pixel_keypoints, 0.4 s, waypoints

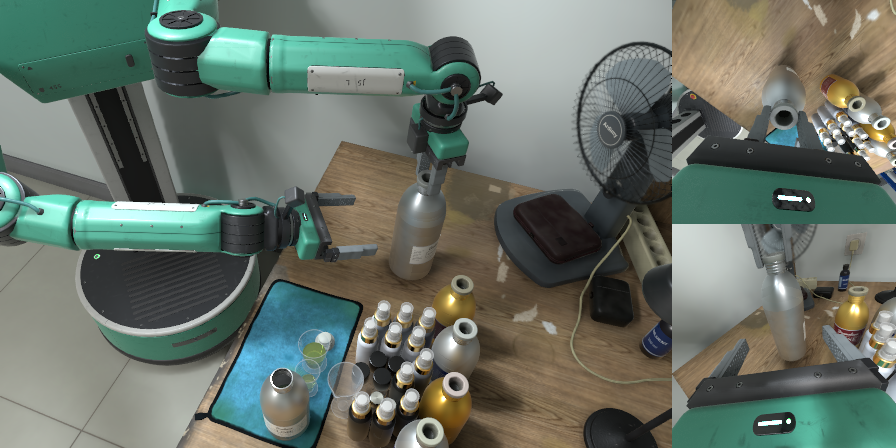R 40 0 896, 92 -4 39, 29 74 -61, 110. L 157 -77 855, -2 65 76, 28 73 -62, 38. Camera 851, 2 -65 -76

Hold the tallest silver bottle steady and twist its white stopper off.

R457502500 L583339491574431507571419479
